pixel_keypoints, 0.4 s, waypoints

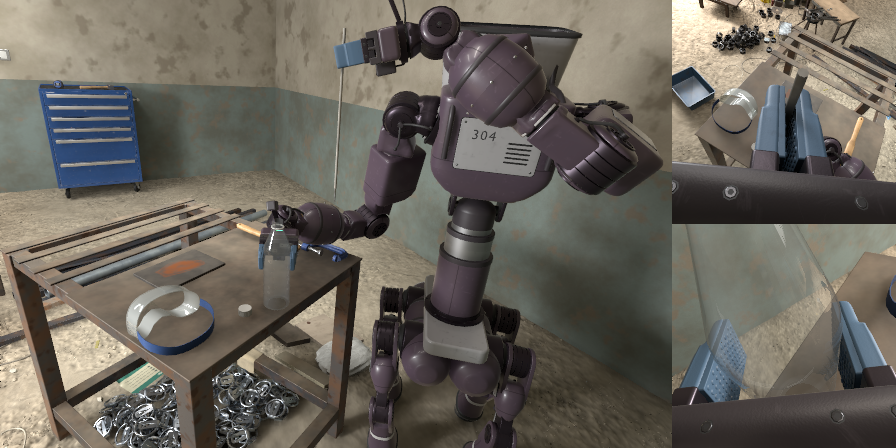R -142 89 951, 4 57 -82, -100 -4 -8, 64. L 12 -309 728, -97 15 19, 12 -37 92, 4. Camera 577, 7 -92 -38

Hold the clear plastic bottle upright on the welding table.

R446499490459544488427542489 L570226500506249496504249503
